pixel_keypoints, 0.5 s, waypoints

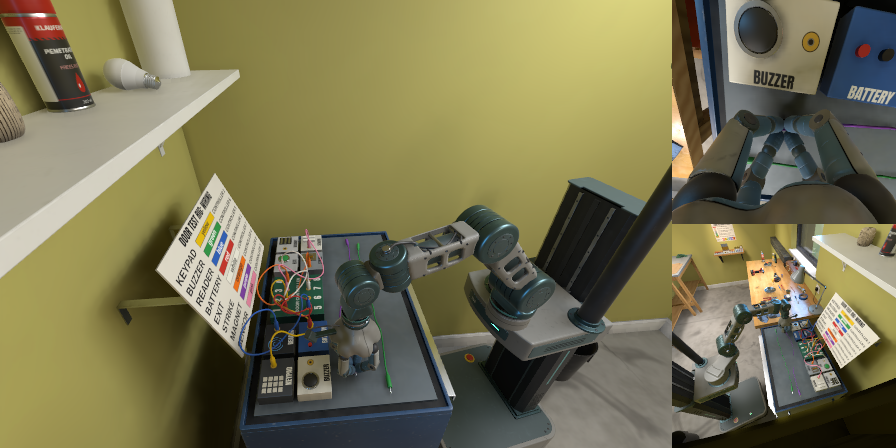R 43 333 728, 1 84 55, 52 -47 71, 6, tips 0 -13 157, 13 0 157, 0 12 157, -13 0 157. Base. Camera 1676, -1 -83 -55

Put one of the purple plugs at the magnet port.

R521637485516693489519683483t500516491i476500485m500476484r525500484 B500500500
